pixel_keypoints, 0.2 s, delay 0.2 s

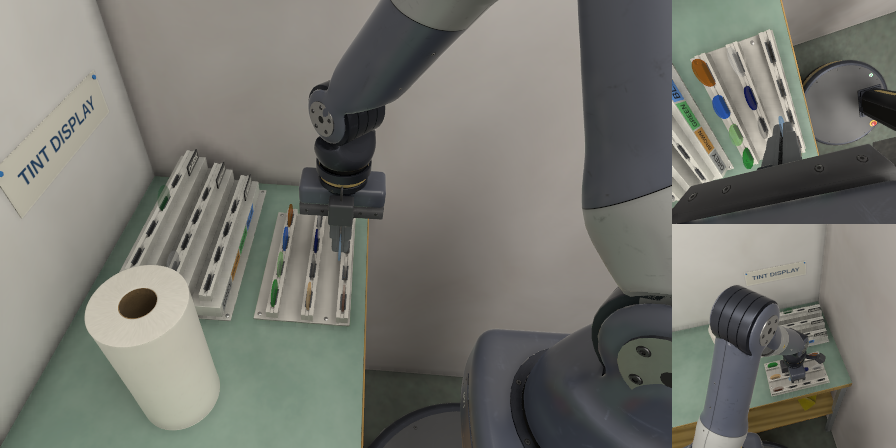R 6 27 660, -2 71 70, 100 7 -3, 2. Base. Camera 563, 3 -71 -71

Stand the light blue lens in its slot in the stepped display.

R448384545447480540459480540 B500500500
